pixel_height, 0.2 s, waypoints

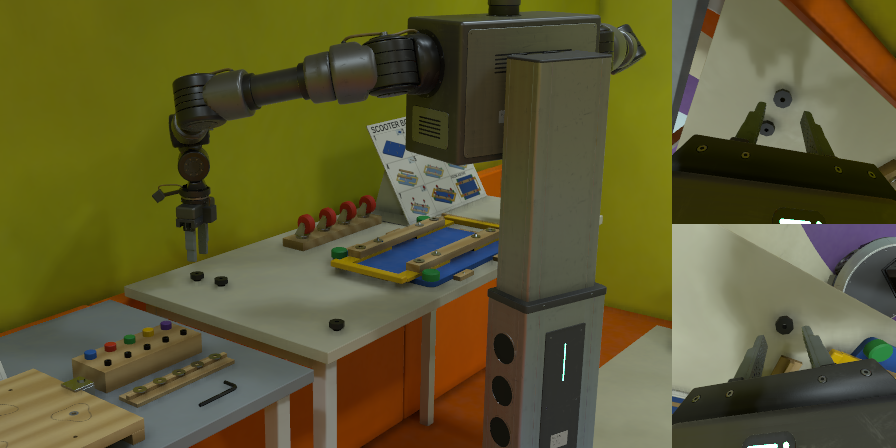R 531 661 2470, 0 100 0, -3 0 -100, 50. L -319 660 2074, 0 100 0, 30 0 95, 49. Base. Camera 727, 0 28 96, 100 0 0

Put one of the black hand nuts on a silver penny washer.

R533206067 L196253063500509500500 B500500500
